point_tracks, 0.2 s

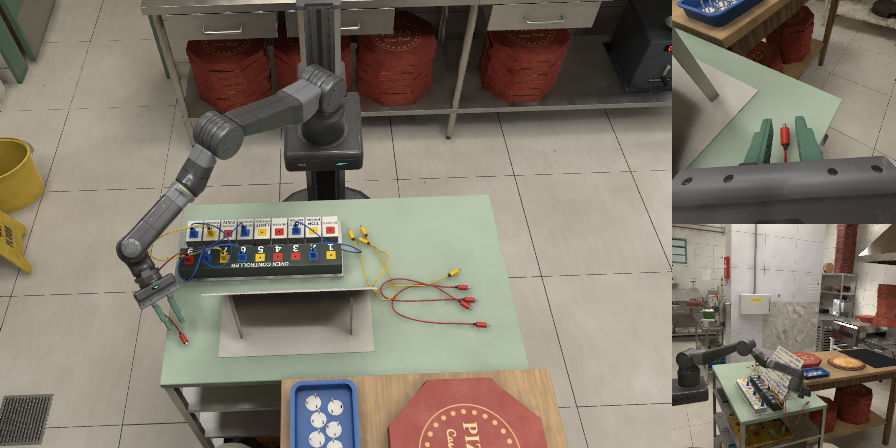R -428 262 1614, 48 87 8, -79 48 -38, 25. Base. Camera 1536, -1 -58 -81
0: (150.9, 282.4, 1.604)
1: (181.4, 316.8, 1.623)
2: (166.2, 326.0, 1.606)
base: (0.000, 0.000, 0.000)

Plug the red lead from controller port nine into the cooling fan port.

0: (152.1, 286.0, 1.616)
1: (182.1, 320.5, 1.632)
2: (166.7, 329.5, 1.617)
